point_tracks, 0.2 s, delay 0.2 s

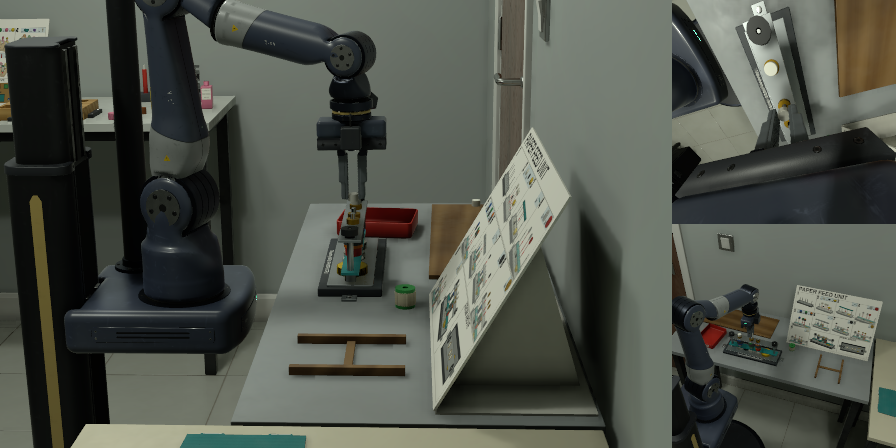R 29 -54 1839, 3 96 27, 100 -1 -7, 16. Base. Camera 570, -2 -96 -27
0: (350.7, 117.9, 1.807)
1: (341.5, 190.2, 1.841)
2: (363.4, 190.0, 1.838)
base: (0.000, 0.000, 0.000)

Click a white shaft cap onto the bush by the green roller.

0: (350.5, 120.1, 1.807)
1: (346.1, 192.4, 1.840)
2: (358.3, 192.3, 1.838)
